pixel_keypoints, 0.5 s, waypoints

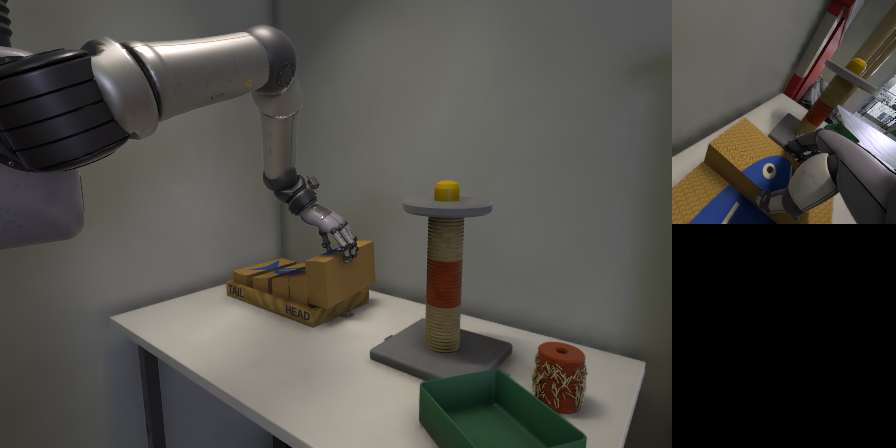R 9 58 874, 24 88 42, 76 9 -64, 50, tips 13 9 105, 17 72 105, 3 72 105, -11 72 102. Base. Camera 1090, -1 -98 -17

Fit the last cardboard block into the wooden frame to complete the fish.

R472460535478532527496537541t501526495i499486499m500489498r501496499 B500500500
